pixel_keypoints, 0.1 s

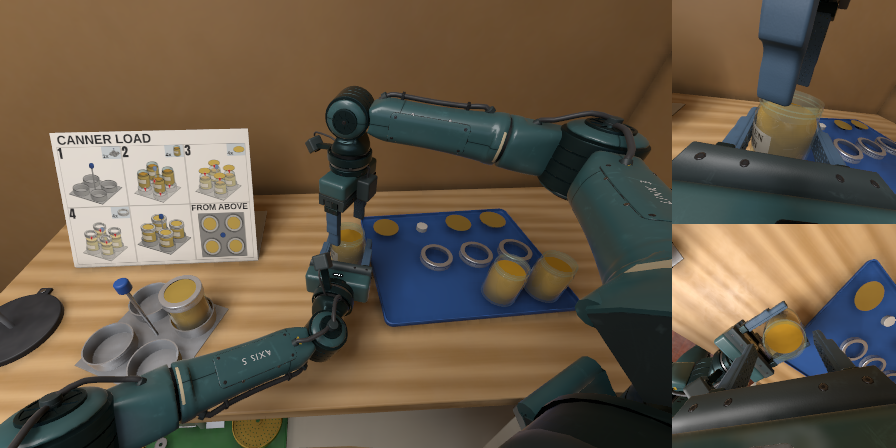R 21 2 575, 0 77 64, 54 -54 65, 78. L 27 38 624, 23 -63 74, 97 15 -17, 67. Base. Head -27 40. Camera 546, 0 -76 -65

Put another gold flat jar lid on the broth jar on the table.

R525387475505497484535458479 L499597498532531500494522497 B500500500 E501500
